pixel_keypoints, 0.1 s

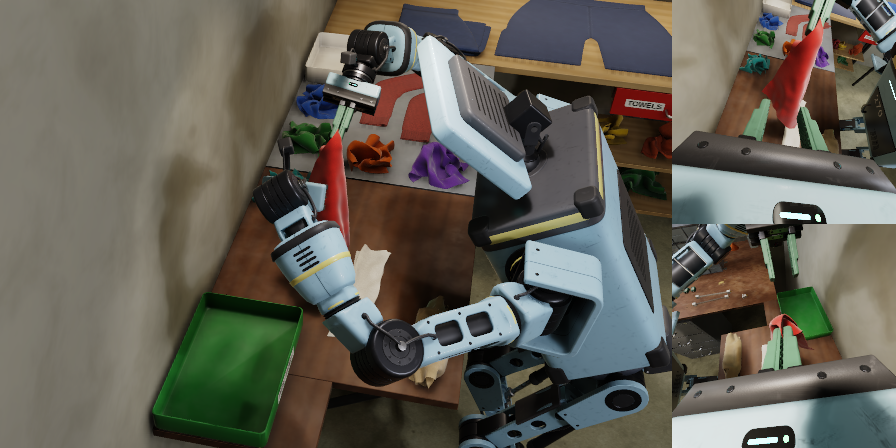R 2 -178 1687, -31 91 -26, -95 -30 10, 2. L -60 -63 1584, 15 -9 98, 98 16 -14, 39. Base. Camera 1387, 3 -75 -67

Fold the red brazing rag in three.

R518280487504365498497361497 L454478505484466503452458504
